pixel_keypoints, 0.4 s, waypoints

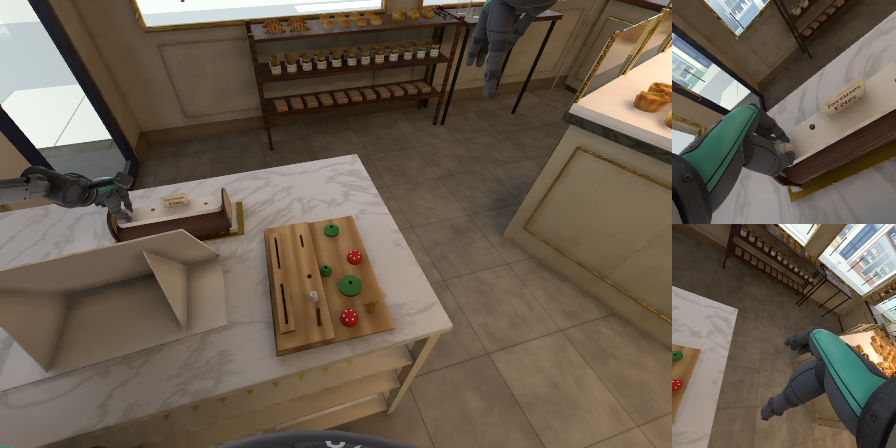R 222 -231 465, 0 67 74, 12 -73 67, 96, tips 15 -12 123, 21 106 124, 4 106 125, -13 107 122, -28 104 102. L -513 -28 750, -2 62 78, 26 76 -60, 4, tips 15 -32 124, 16 -59 125, 7 -45 63, -10 -43 56, -22 -42 51. Base. Camera 627, 0 -68 -74

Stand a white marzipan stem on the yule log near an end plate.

R677133502652298501636253501 L265429501293486504293478498t500501500i500499500r500501500l501501501 B500500500
